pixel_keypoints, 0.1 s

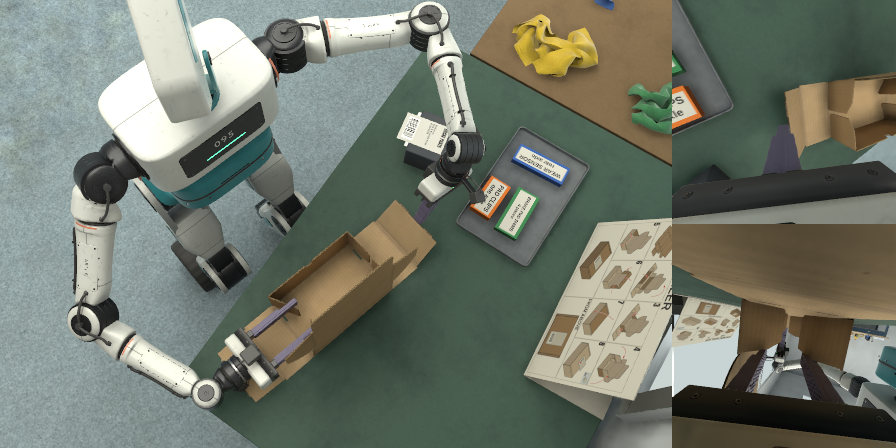R -73 204 1477, 76 -60 24, -65 -70 28, 62. L 199 -17 1568, -25 53 81, -71 47 -52, 0. Base. Camera 2346, -1 -33 -94

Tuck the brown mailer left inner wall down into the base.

R423690508478660509452617510 L600449501574499495579494496 B500500500
